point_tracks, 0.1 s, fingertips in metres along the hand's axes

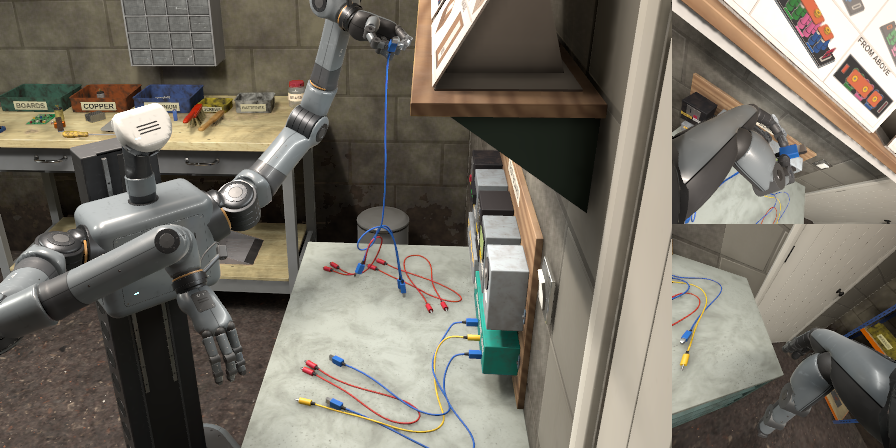R -215 245 1313, 3 89 45, 58 35 -74, 96, tips 17 -13 122, 29 106 123, 6 107 125, -18 107 121. L 120 -374 1506, 18 71 -68, -93 -11 -36, 2, tips 18 -33 108, 25 -58 110, 6 -45 63, -14 -42 56. Base. Camera 1002, -3 -89 -45
0: (213.1, 299.8, 1.259)
1: (206.1, 339.3, 1.356)
2: (234.5, 369.6, 1.270)
3 thumb: (0.017, -0.013, 0.122)
4 index: (0.029, 0.106, 0.123)
5 middle: (0.006, 0.107, 0.125)
6 ring: (-0.018, 0.107, 0.121)
10: (378.9, 19.6, 1.587)
11: (386.5, 47.5, 1.502)
12: (395.7, 49.6, 1.510)
13 thumb: (0.018, -0.033, 0.108)
14 index: (0.025, -0.058, 0.110)
15 middle: (0.006, -0.045, 0.063)
16 ring: (-0.014, -0.042, 0.056)
base: (0.000, 0.000, 0.000)

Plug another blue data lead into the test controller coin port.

0: (213.2, 299.8, 1.259)
1: (206.2, 339.4, 1.355)
2: (234.6, 369.7, 1.270)
10: (371.2, 28.3, 1.575)
11: (376.9, 51.7, 1.481)
12: (385.5, 54.1, 1.487)
13 thumb: (0.022, -0.052, 0.098)
14 index: (0.024, -0.037, 0.094)
16 ring: (-0.013, -0.042, 0.057)
